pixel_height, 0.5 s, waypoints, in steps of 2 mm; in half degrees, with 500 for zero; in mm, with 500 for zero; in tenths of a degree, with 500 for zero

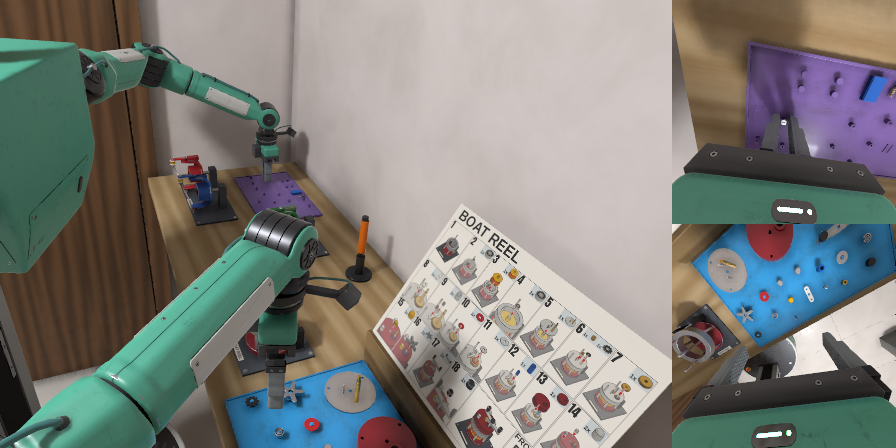R -43 537 507, 0 100 0, 6 0 -100, 110. L -178 711 1497, 0 100 0, 41 0 -91, 14. Base. Camera 1536, 4 50 86, 100 -8 0

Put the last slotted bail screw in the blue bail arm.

R277365499500500500500 L266175413500500500487 B500500500
